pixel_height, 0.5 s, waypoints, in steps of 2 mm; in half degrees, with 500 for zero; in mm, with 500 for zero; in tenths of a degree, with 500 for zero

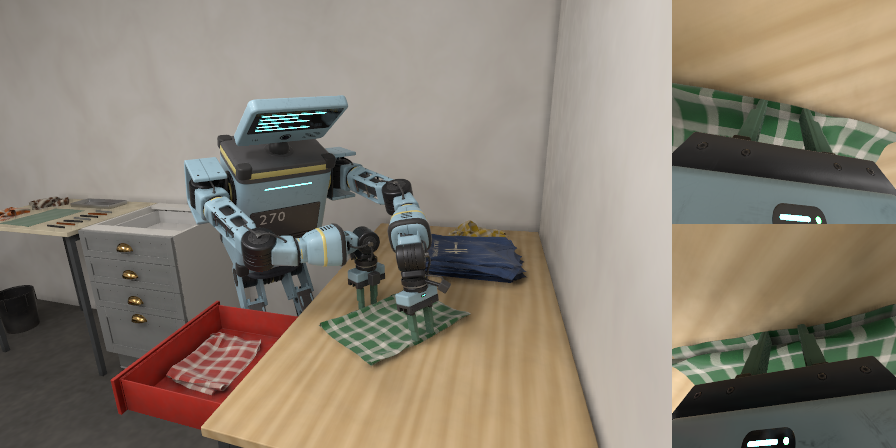R 68 612 1169, 1 100 -1, 80 0 60, 38. L 201 606 981, 13 98 -16, -80 0 -60, 46. Base. Camera 1448, -1 29 96, 100 5 0

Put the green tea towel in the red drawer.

R367304415500500501500 L422333418499501501500 B500500500
